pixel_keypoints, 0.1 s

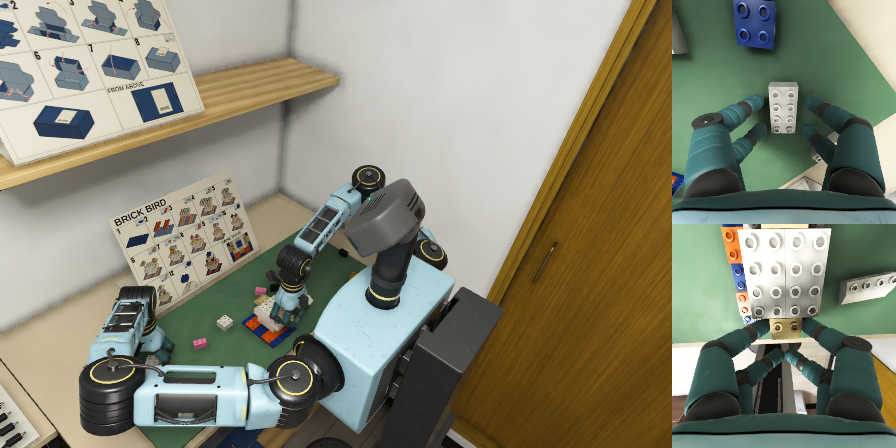R -128 262 1216, -12 78 62, 62 -43 65, 31, tips 18 -22 130, 19 25 131, -19 8 128, -19 -7 129. L -462 344 1093, -13 79 59, -99 -9 -10, 41, tips 18 29 131, 19 -29 131, -19 -28 131, -19 28 131. Base. Camera 1027, 14 -79 -59

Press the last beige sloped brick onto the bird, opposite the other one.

R456590494445646490462625499t500491501i500506500m500516502r500482502 L309663507303709507326710506t500495500i500506500m500504500r500495500 B500500500
